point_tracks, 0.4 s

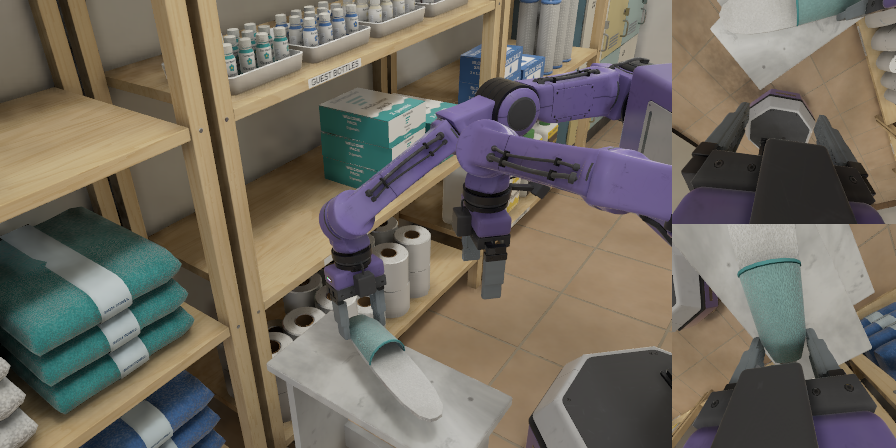R 46 180 1080, 14 92 37, -89 28 -36, 61. L 230 75 953, 6 86 51, -10 -51 86, 94. Camera 1282, -6 -86 -51
0: (352.5, 263.3, 1.036)
1: (380.2, 315.5, 1.094)
2: (340.9, 330.6, 1.065)
10: (484.6, 204.1, 0.891)
11: (469.4, 250.5, 1.002)
12: (491.3, 291.7, 0.904)

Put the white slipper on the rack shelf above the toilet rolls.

0: (351.7, 253.5, 1.026)
1: (377.0, 307.9, 1.082)
2: (344.1, 320.5, 1.058)
